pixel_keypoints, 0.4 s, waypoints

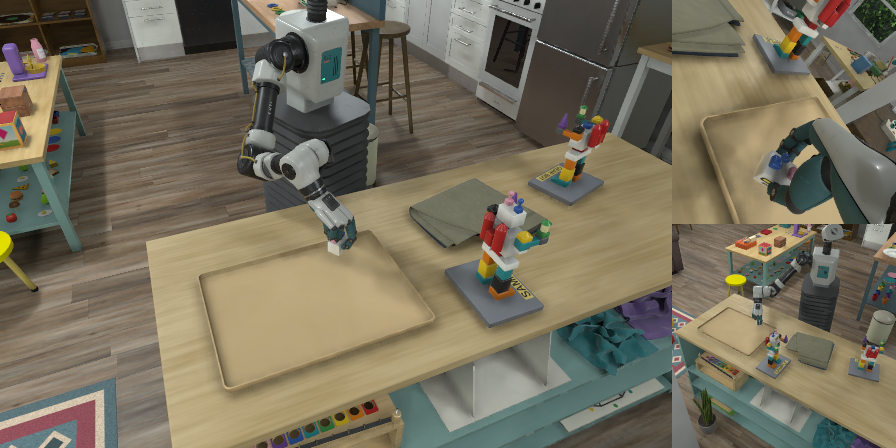R 6 41 1197, 0 79 62, 83 34 -44, 30, tips 15 23 124, 23 69 125, 6 69 125, -10 42 57, -22 42 51. Base. Camera 833, -1 -79 -62

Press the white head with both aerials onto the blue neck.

R503416454497474456508483458t502523493i498488496m500489496r500500500l500500500 B500500500
